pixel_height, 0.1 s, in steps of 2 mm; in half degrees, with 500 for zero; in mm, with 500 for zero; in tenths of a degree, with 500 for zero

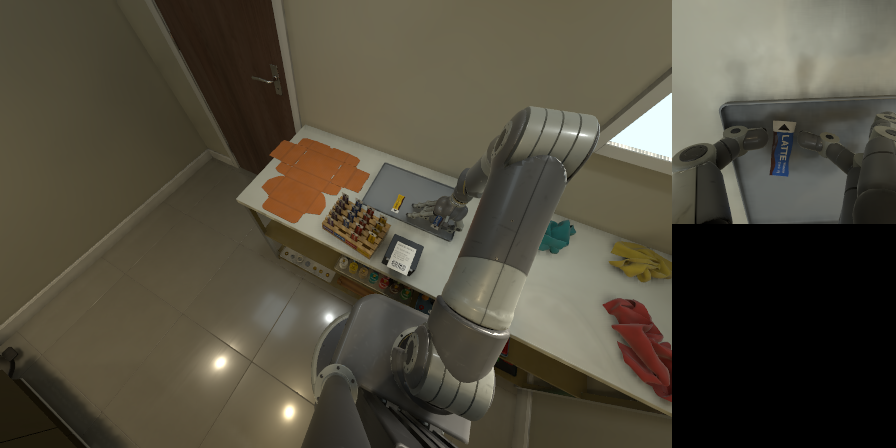R 431 833 475, -3 100 2, -84 -3 55, 35, tips 0 -31 158, 30 120 161, 0 27 160, -30 119 162. Base. Camera 1659, 0 87 50, 100 0 0

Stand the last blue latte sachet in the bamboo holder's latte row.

R434225405499505499501t500501500i500506496m500502500r500505495 B500500500
